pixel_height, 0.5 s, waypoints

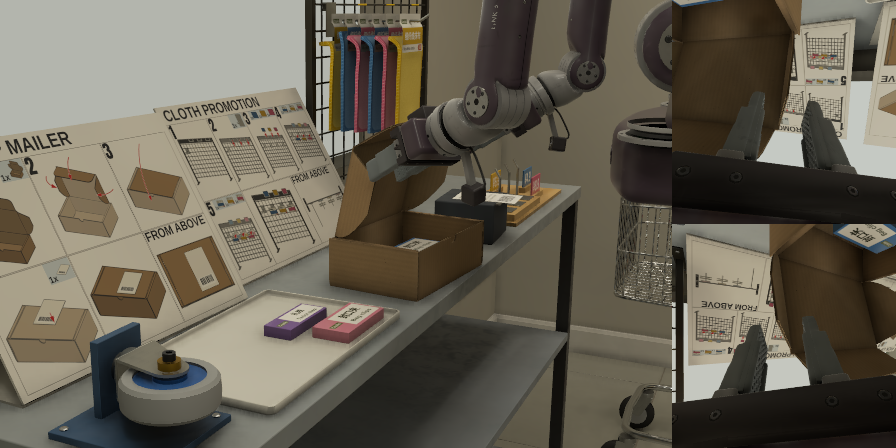R 214 218 1513, -85 53 -1, 10 15 -98, 36. L 74 221 1261, -54 49 68, -81 -10 -58, 37. Base. Camera 415, 0 23 97, 100 0 0

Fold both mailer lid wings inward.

R436155172499493495500 L365181169498499496497 B500500500
